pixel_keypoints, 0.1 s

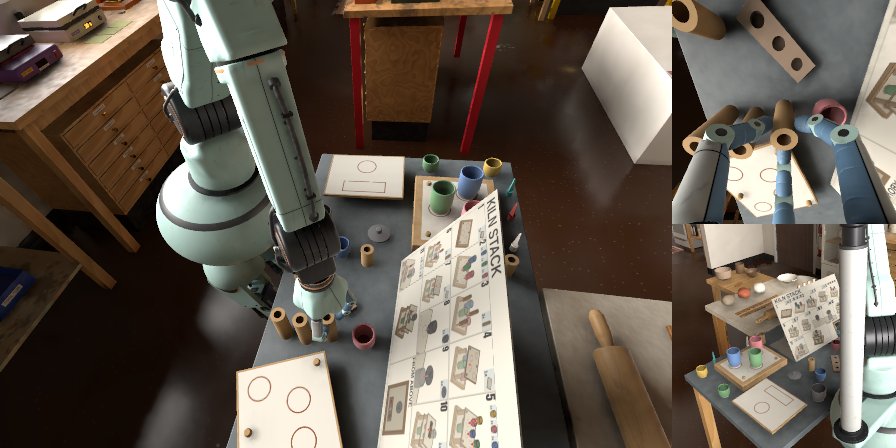R -17 183 666, 9 65 76, 75 46 -48, 30, tips 0 -23 147, 20 11 147, -21 12 146. Base. Camera 705, -9 -64 -76

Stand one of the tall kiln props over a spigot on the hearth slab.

R482592500485632493496646507t500506500i494496500m504498500 B500500500
